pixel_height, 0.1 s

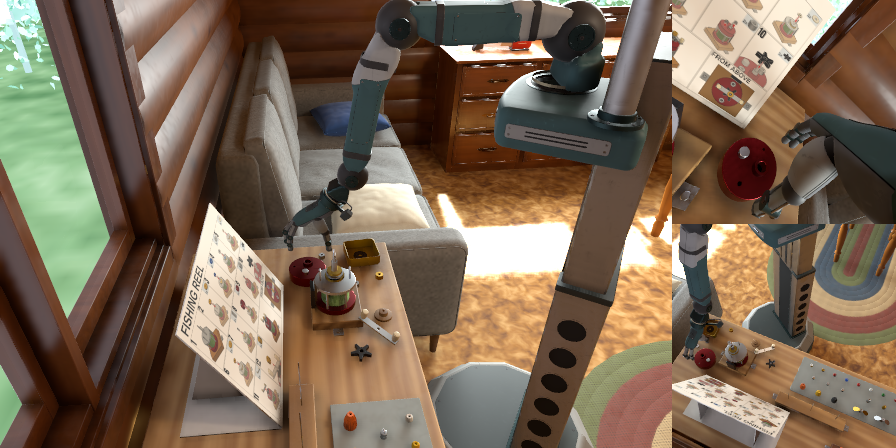R -82 757 1072, 0 100 0, -99 0 10, 87, tips 15 -5 124, 21 95 126, 4 99 125. Base. Camera 839, -1 54 84, 100 1 0

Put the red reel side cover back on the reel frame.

R308246079500500500479t500514500i500490500m500489500 B500500500
